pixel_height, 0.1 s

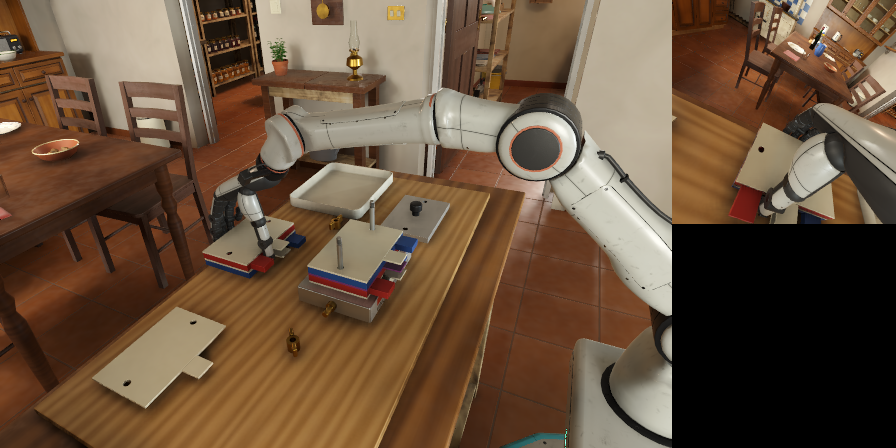R -232 515 787, -6 99 -9, -84 0 55, 128, tips 20 -7 177, 30 141 178, 5 143 178, -18 144 173, -39 139 150. Base. Camera 566, -3 52 85, 100 5 0

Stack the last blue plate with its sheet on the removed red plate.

R242242052500500500508t501493498i500505500m500503500r500503500l499506496 B500500500
